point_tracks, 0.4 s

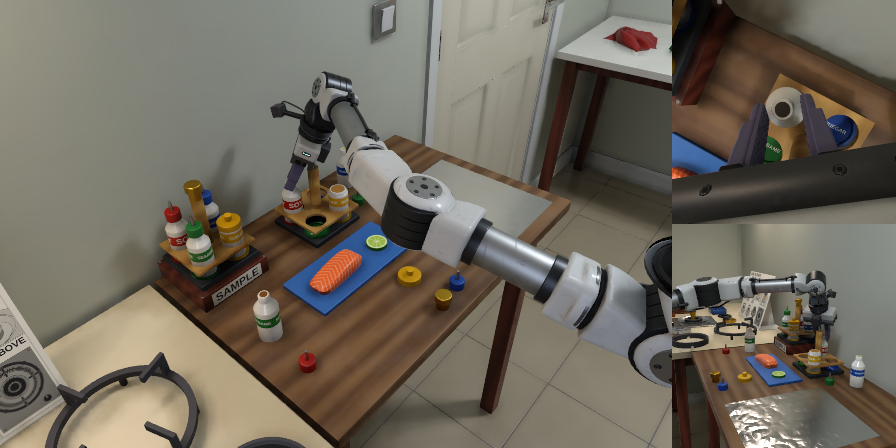R -96 -96 1130, -40 71 59, 8 -61 79, 31. Base. Camera 735, -5 -79 -62
0: (311.4, 134.3, 1.059)
1: (289.0, 185.3, 1.109)
2: (292.6, 172.5, 1.150)
base: (0.000, 0.000, 0.000)

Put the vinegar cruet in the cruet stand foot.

0: (319.3, 111.5, 1.024)
1: (295.7, 165.2, 1.074)
2: (299.1, 152.7, 1.114)
